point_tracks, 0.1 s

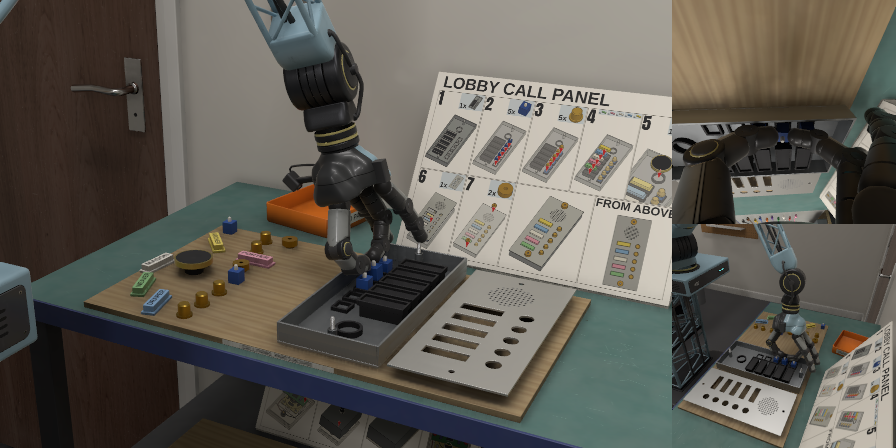R 49 58 1322, 25 93 27, 50 -36 79, 10, tips 0 -19 158, 30 109 168, 0 15 160, -30 108 169. Camera 557, 1 -94 -35
0: (348.5, 184.6, 1.290)
1: (363.9, 267.5, 1.310)
2: (373.9, 259.2, 1.334)
3: (0.000, -0.019, 0.158)
4: (0.030, 0.109, 0.168)
5: (0.000, 0.015, 0.160)
6: (-0.030, 0.108, 0.169)

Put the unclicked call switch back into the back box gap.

0: (348.1, 184.7, 1.289)
1: (365.3, 266.1, 1.313)
2: (371.8, 260.7, 1.329)
3: (0.000, -0.014, 0.156)
5: (0.000, 0.008, 0.157)
